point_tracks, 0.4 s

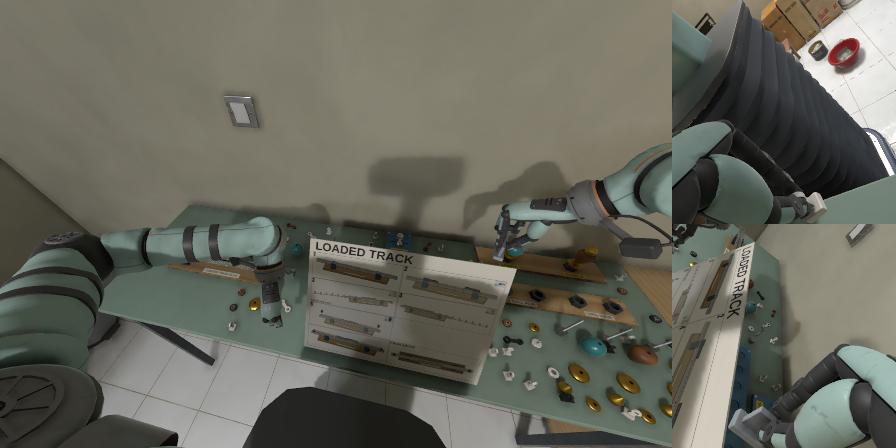R 312 35 417, 1 70 71, -75 -46 47, 0, tips 13 32 104, 15 44 106, 5 38 53. L -138 221 522, 2 69 72, -20 -70 68, 0, tips 13 -33 104, 14 -44 105, 6 -37 56. Base. Head 11 41. Camera 645, -2 -70 -71
0: (544.9, 190.0, 0.331)
1: (508.7, 244.7, 0.412)
2: (496.8, 239.3, 0.422)
3: (0.013, 0.032, 0.104)
4: (0.015, 0.044, 0.106)
5: (0.005, 0.038, 0.053)
10: (262.9, 294.0, 0.436)
11: (275.6, 313.8, 0.529)
12: (275.8, 322.3, 0.516)
13: (0.013, -0.033, 0.104)
14: (0.014, -0.044, 0.105)
15: (0.006, -0.037, 0.056)
base: (0.000, 0.000, 0.000)
head: (0.199, 0.720)

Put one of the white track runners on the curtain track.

0: (544.7, 189.9, 0.332)
1: (508.6, 244.6, 0.412)
2: (496.8, 239.2, 0.422)
3: (0.015, 0.042, 0.101)
4: (0.016, 0.035, 0.102)
10: (261.8, 289.9, 0.427)
11: (274.9, 311.2, 0.520)
12: (275.0, 319.8, 0.506)
13: (0.013, -0.041, 0.101)
14: (0.015, -0.036, 0.102)
15: (0.006, -0.037, 0.053)
head: (0.198, 0.720)
